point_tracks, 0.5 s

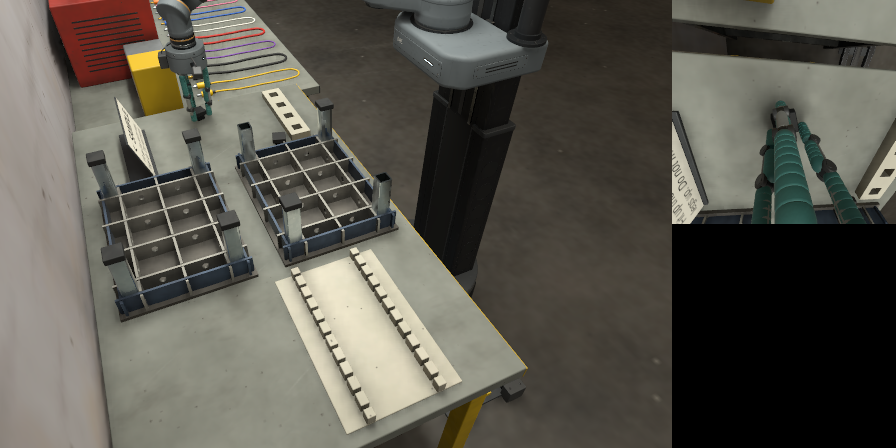R -396 -325 1422, 0 72 70, 31 -66 68, 41. Base. Camera 783, 0 -72 -70
0: (189.2, 71.6, 1.339)
1: (192.3, 115.8, 1.402)
2: (202.9, 105.1, 1.443)
base: (0.000, 0.000, 0.000)

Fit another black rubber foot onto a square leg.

0: (188.6, 68.0, 1.332)
1: (192.7, 111.8, 1.398)
2: (201.7, 102.8, 1.434)
